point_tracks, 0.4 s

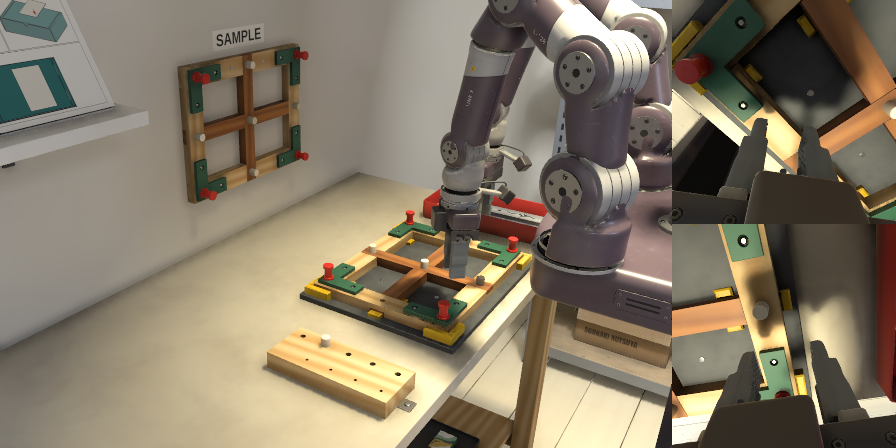R 304 -24 1455, -2 92 40, 56 -32 76, 46. L 214 77 1240, -1 91 41, -9 -41 91, 30. Base. Camera 647, 2 -91 -40
0: (484.0, 157.6, 1.407)
1: (471.7, 216.4, 1.430)
2: (484.2, 206.7, 1.481)
10: (458.8, 204.2, 1.191)
11: (450.1, 259.1, 1.262)
12: (456.9, 271.9, 1.217)
base: (0.000, 0.000, 0.000)

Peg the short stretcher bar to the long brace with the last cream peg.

0: (483.9, 157.6, 1.407)
1: (471.7, 216.4, 1.430)
2: (484.1, 206.7, 1.481)
10: (416.0, 219.0, 1.140)
11: (412.8, 275.8, 1.211)
12: (411.5, 289.5, 1.166)
